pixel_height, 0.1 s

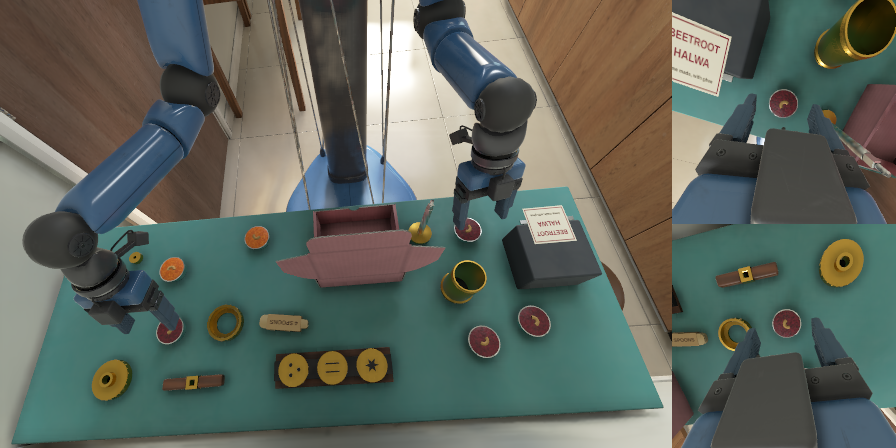R -388 566 82, 2 94 -34, -100 0 -6, 75. L 233 571 274, 8 94 -34, -97 0 -24, 75. Base. Camera 658, -8 90 42, 100 8 0

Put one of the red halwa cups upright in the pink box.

L473220059500500500497 B500500500
